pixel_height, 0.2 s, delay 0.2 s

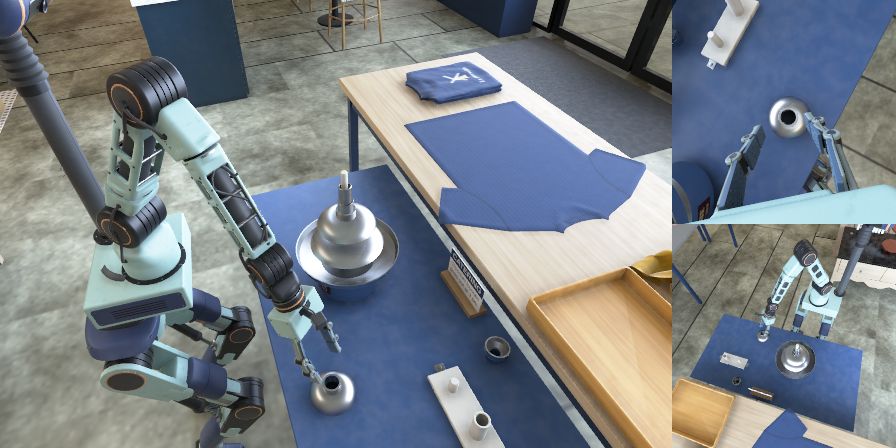R -66 874 504, 30 94 -17, -49 0 -87, 70. Base. Camera 991, -3 68 73, 100 4 0

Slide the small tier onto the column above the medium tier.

R321362112500500500500
